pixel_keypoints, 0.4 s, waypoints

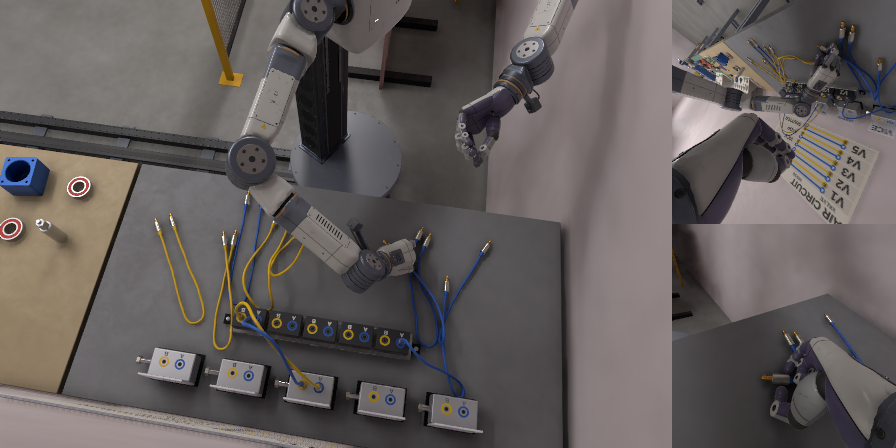R 139 70 1256, -6 9 99, 95 -31 8, 11, tips 18 29 106, 17 65 108, 7 45 69, -10 41 61, -22 40 55. L 276 -127 974, -15 90 -41, 85 -10 -52, 0, tips 14 -46 122, 22 -51 126, 4 -49 125, -13 -51 122, -28 -53 109. Base. Camera 1184, -1 -38 -92

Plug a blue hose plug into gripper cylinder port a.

R565536476551542478561537478t500500500i500499500m500499505r500498503l500500502 L642327500648400498634402502t504478489i497516493m501505497r500499500l500500500 B500500500
